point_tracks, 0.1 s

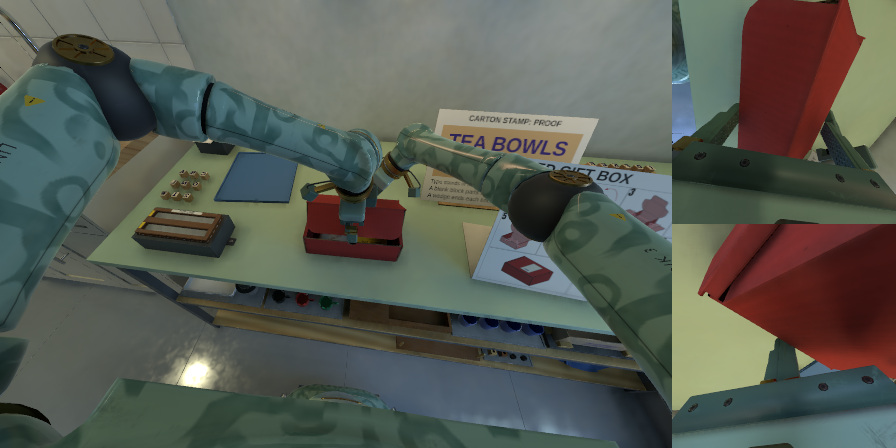R 84 -81 666, -47 48 74, -52 53 -67, 0. L 44 -21 533, 9 37 92, 11 -93 36, 110. Base. Head 6 52. Camera 540, 0 -62 -78
0: (389.5, 169.0, 0.577)
1: (364.8, 194.2, 0.673)
2: (361.9, 197.2, 0.660)
10: (352.8, 188.0, 0.422)
11: (355.6, 190.2, 0.556)
12: (351.4, 240.0, 0.509)
base: (0.000, 0.000, 0.000)
head: (0.100, 0.901)

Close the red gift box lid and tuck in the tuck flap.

0: (389.2, 169.3, 0.578)
1: (364.5, 194.4, 0.673)
2: (361.6, 197.4, 0.660)
10: (353.8, 172.6, 0.404)
11: (355.6, 186.8, 0.539)
12: (351.6, 234.6, 0.476)
head: (0.098, 0.901)
